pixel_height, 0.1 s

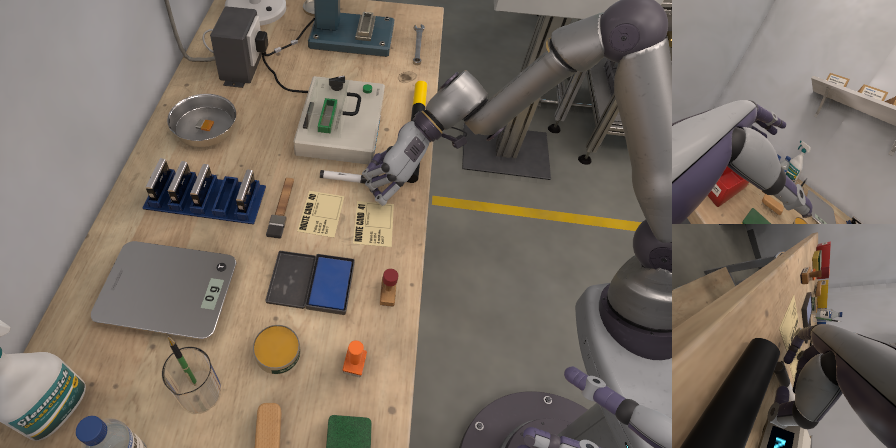R 71 839 734, -68 70 22, -28 2 -96, 14, tips 17 26 114, 25 77 114, 6 36 98, -11 30 88. L 220 529 164, -77 20 60, 62 40 67, 106, tips 17 12 136, 28 -115 137, 5 -116 138, -18 -116 134. Camera 847, 0 80 59, 100 0 0

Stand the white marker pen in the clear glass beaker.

R367181000500500500501t500500500i501500500m500500499r500500500 Lm500500500
